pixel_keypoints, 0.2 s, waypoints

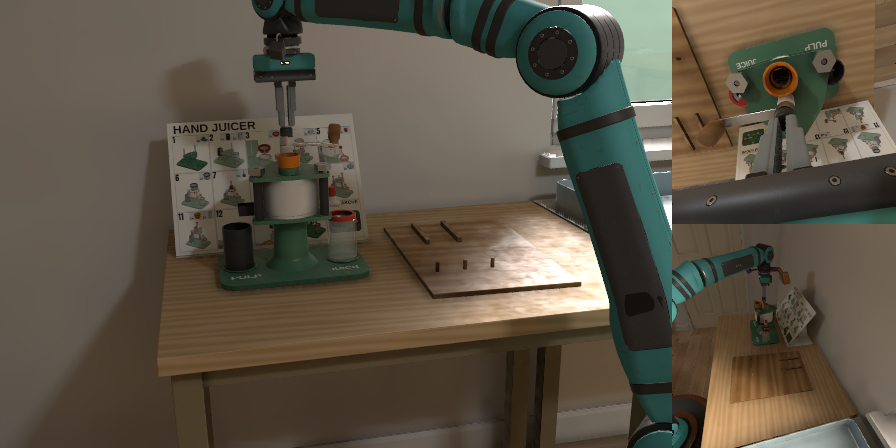R -94 -197 1374, 3 96 29, -98 8 -17, 7. Camera 505, -3 -96 -29

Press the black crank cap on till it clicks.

R447256502459353503442354502
